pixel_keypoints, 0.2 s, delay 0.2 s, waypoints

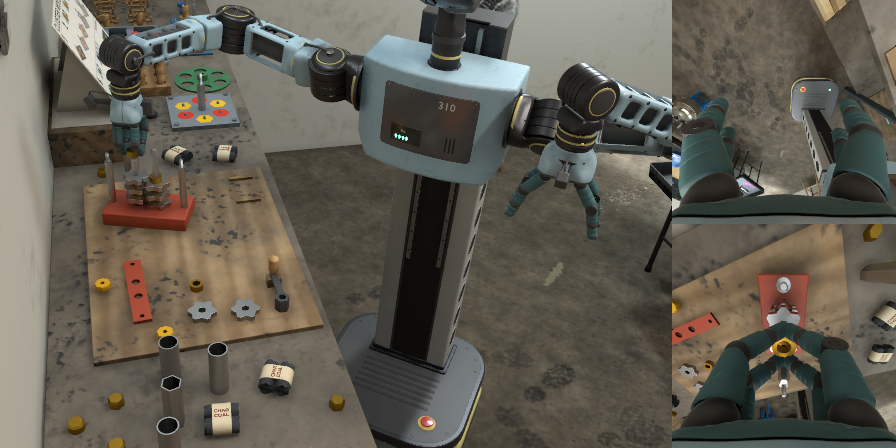R -445 -163 1637, -6 80 60, 5 -60 80, 0, tips 19 -2 130, 19 4 130, -19 2 129, -19 -4 129. L 355 -15 1222, -6 80 59, -92 -28 29, 112, tips 19 66 131, 19 -66 131, -19 -66 131, -19 66 131. Base. Camera 1051, 6 -81 -59

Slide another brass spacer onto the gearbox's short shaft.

R294340515298417513301407516t499507497i500488494m500491495r500509496 L732390500675468500755501500 B500500500
